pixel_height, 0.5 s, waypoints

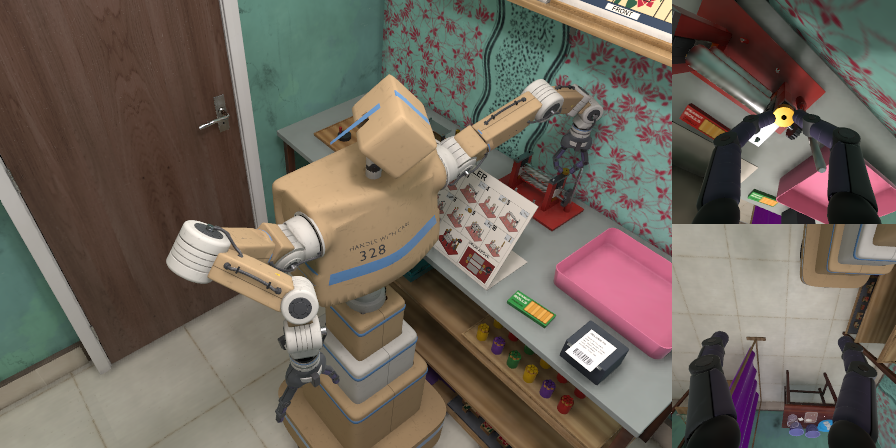R -77 1116 618, 0 100 0, 80 0 60, 126, tips 0 -74 146, 0 74 147. L 751 1182 1478, -1 100 1, 98 1 -18, 18, tips 0 18 145, 0 -17 145. Base. Camera 1345, -1 69 72, 100 2 0

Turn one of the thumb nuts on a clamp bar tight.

R308396229 L565169162499515500485t500476488i500534481 B500500500
